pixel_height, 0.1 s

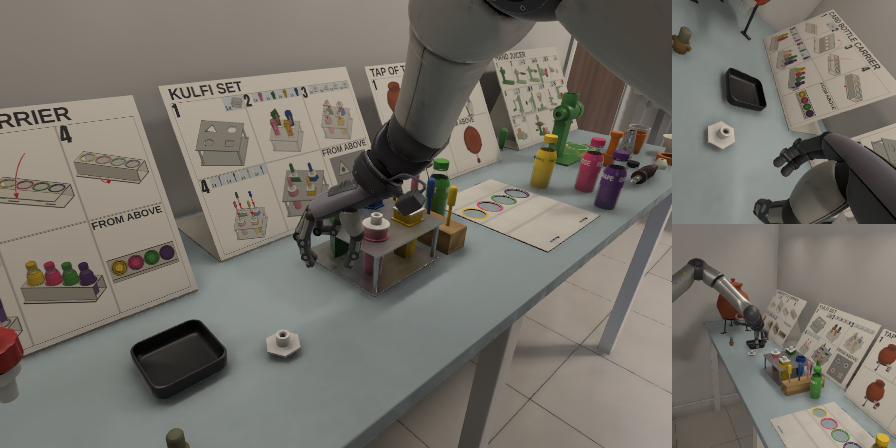R -1 306 492, -1 100 0, -99 -1 17, 36, tips 13 15 104, 20 64 106, 6 63 105, -9 34 55. Base. Camera 399, 1 46 89, 100 -2 0

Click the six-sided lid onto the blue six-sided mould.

R295301060500497499499t500500500i500500500m500500500r500500500
